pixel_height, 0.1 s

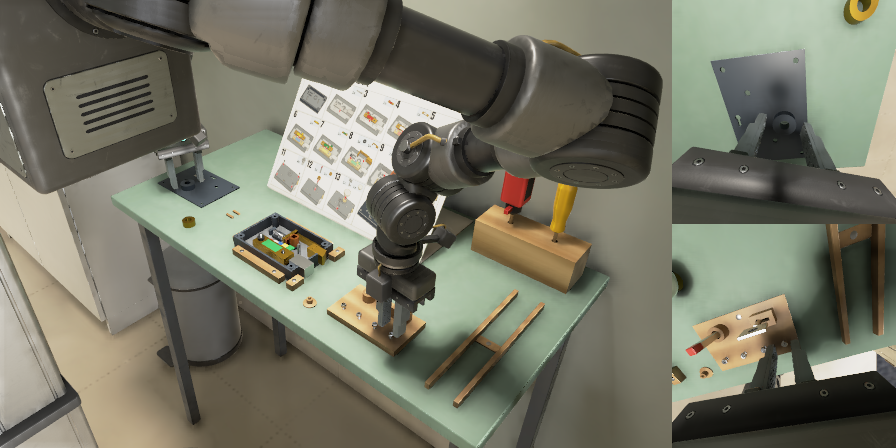R 83 614 615, 0 100 0, 68 0 -74, 20. L -337 635 1087, 0 100 0, -87 0 -50, 48. Base. Camera 659, 0 57 82, 100 0 0

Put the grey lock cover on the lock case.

L187181017500501500500 B500500500
